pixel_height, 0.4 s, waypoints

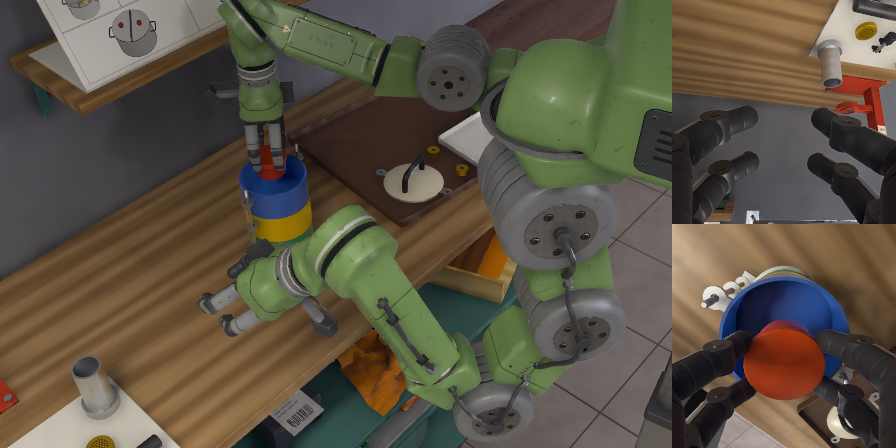R -160 787 1059, 0 100 0, -2 0 100, 42, tips 19 -29 147, 18 30 147, -18 29 147, -18 -28 147. L -176 721 676, -63 67 41, -54 0 -84, 35, tips 18 26 147, 18 -26 146, -18 -26 146, -18 26 146. Base. Camera 997, -4 67 74, 100 6 0

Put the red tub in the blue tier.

R272170174500499500486t500505499i500493499m500495499r500506499 L231295276500500500501t500501500i500500501m500500501r500500501 B500500500
